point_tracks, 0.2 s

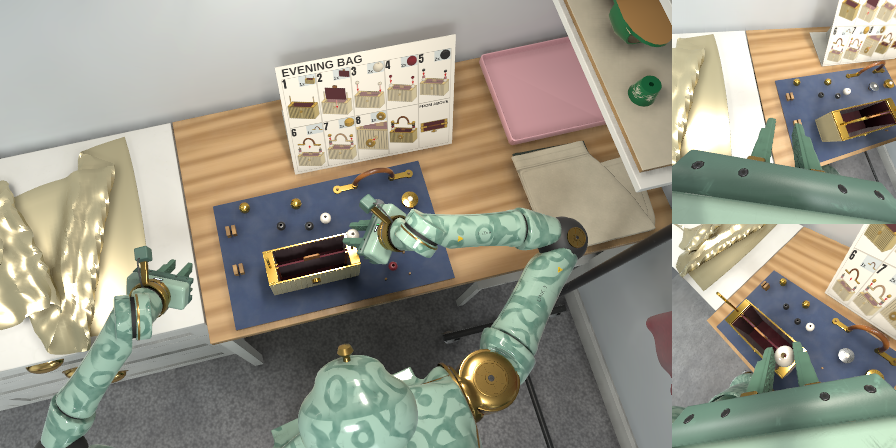R 35 22 1210, -57 2 82, 39 -87 29, 26. L -315 88 1169, 13 -33 93, 98 18 -7, 24. Base. Camera 1386, 0 -31 -95
0: (388.9, 232.8, 1.112)
1: (347.8, 243.0, 1.204)
2: (356.1, 223.8, 1.217)
10: (153.6, 293.2, 1.057)
11: (189.2, 268.8, 1.168)
12: (168.1, 264.6, 1.171)
base: (0.000, 0.000, 0.000)

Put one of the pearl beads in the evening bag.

0: (389.0, 233.4, 1.117)
1: (350.4, 238.6, 1.212)
2: (354.1, 230.0, 1.219)
